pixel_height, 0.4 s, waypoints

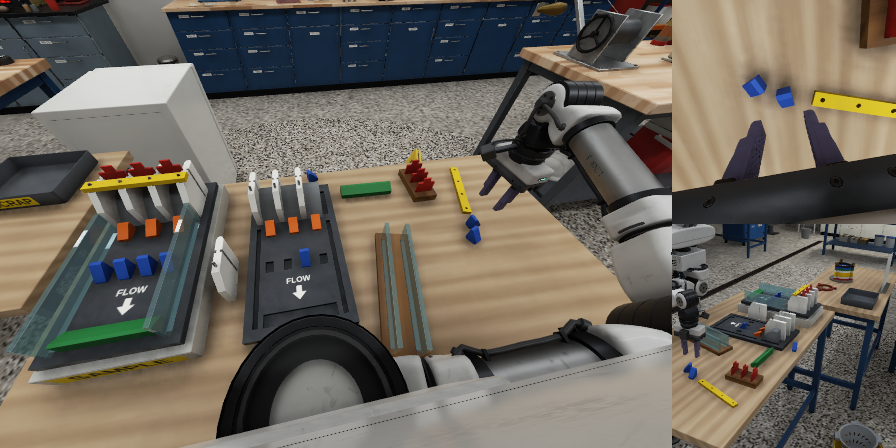R 385 392 393, 0 100 0, -25 0 97, 42. Base. Head -10 52. Camera 508, 0 78 62, 100 0 0

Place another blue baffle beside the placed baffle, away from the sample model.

R473220024500498500500
